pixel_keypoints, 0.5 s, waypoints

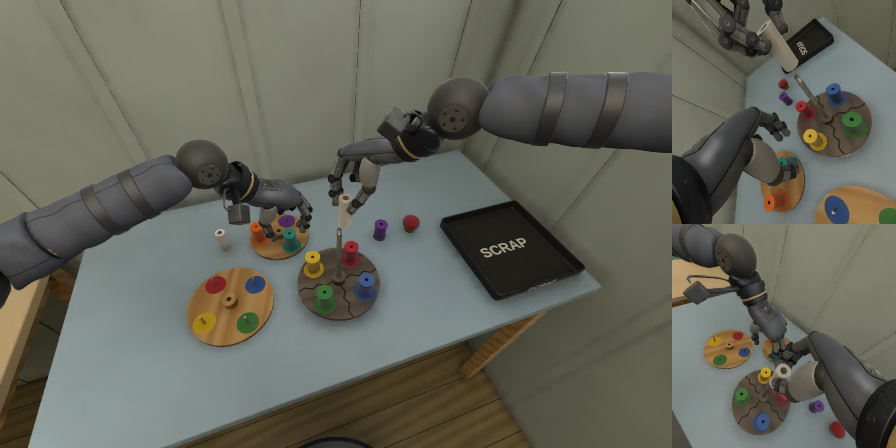R 17 -38 511, -26 80 53, -68 -55 49, 15, tips 16 31 124, 24 60 125, 6 62 125, -10 41 57, -22 41 51. L -99 13 616, 0 67 75, -88 36 -32, 44, tips 15 -17 124, 24 -76 125, 6 -76 125, -10 -40 66, -22 -39 59. Base. Head 0 48. Camera 630, 0 -67 -74

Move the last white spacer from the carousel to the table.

R572411649552498639544490623t501518494i498492497m500491496r500501499l501499501 L471434283461524315490505318t500500500i500500500m500500500r500500500l500500500
